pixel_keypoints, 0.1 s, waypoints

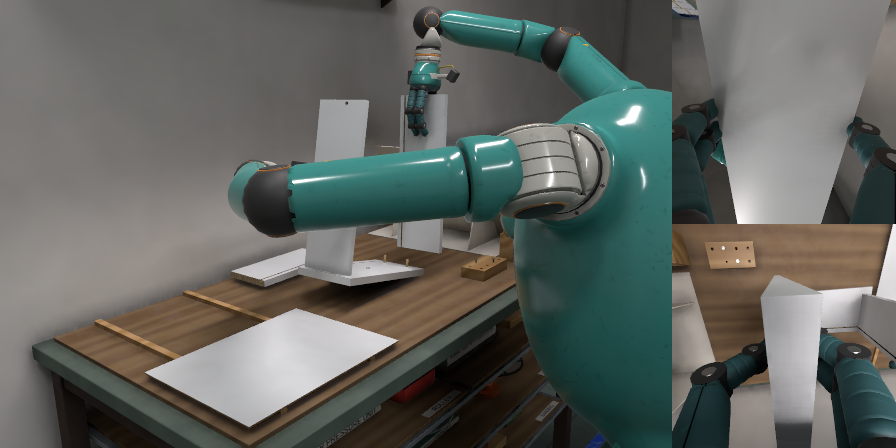R 199 -216 1394, -4 99 12, -64 7 -77, 5, tips 0 -12 144, 12 10 146, -12 10 146. L -3 -79 1269, 61 -1 79, -78 -13 61, 110, tips 0 65 146, 12 -62 147, -12 -62 147. Base. Camera 480, -3 -97 -24

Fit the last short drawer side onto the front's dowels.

R586278505584358506581357510t500527485i500474486m500473484 L460438499477437496520444503t500460500i500534501m500533501 B500500500
